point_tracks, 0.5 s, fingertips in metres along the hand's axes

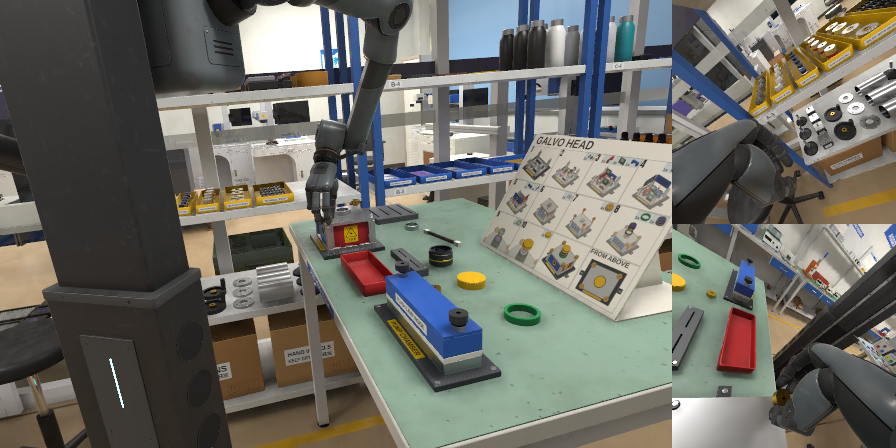R -20 -20 1055, 7 96 29, -33 29 -90, 27, tips 17 25 124, 25 68 125, 6 69 124, -13 40 67. L -565 16 1166, 10 96 27, 46 20 -87, 12, tips 16 -32 123, 25 -61 124, 6 -61 125, -13 -40 67. Base. Camera 377, -8 -96 -28
0: (323.1, 168.0, 1.021)
1: (330.0, 212.7, 1.076)
2: (323.7, 217.8, 1.034)
3 thumb: (0.017, 0.025, 0.124)
4 index: (0.025, 0.068, 0.125)
5 middle: (0.006, 0.069, 0.124)
6 ring: (-0.013, 0.040, 0.067)
10: (122.8, 186.7, 1.134)
11: (133.1, 230.1, 1.152)
12: (132.7, 227.6, 1.181)
13 thumb: (0.016, -0.032, 0.123)
14 index: (0.025, -0.061, 0.124)
15 middle: (0.006, -0.061, 0.125)
16 ring: (-0.013, -0.040, 0.067)
base: (0.000, 0.000, 0.000)

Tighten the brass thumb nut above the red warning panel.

0: (322.4, 167.9, 1.023)
1: (325.6, 212.8, 1.078)
2: (327.8, 217.3, 1.034)
3 thumb: (0.016, 0.025, 0.124)
6 ring: (-0.013, 0.040, 0.066)
10: (122.7, 186.8, 1.134)
11: (133.1, 230.1, 1.152)
12: (132.6, 227.7, 1.180)
15 middle: (0.006, -0.061, 0.124)
